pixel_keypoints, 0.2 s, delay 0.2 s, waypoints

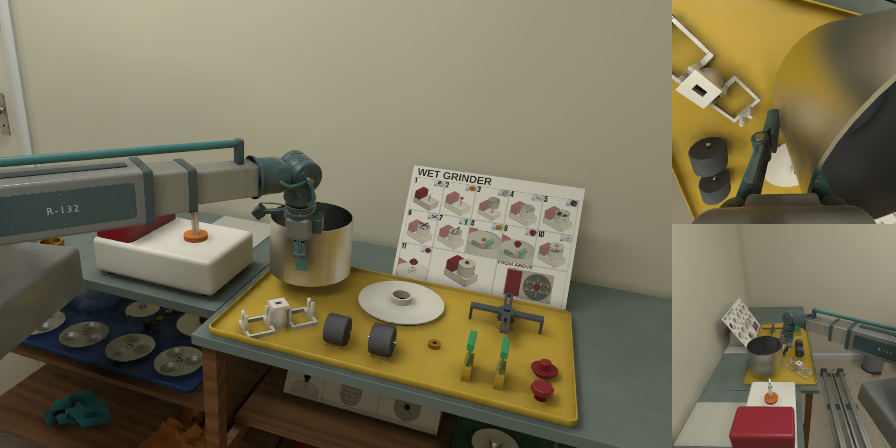R -75 83 1237, -1 82 57, 17 -56 81, 12. Base. Camera 654, 5 -93 -37

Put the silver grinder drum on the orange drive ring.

R442425474444499484444489476 B499500500
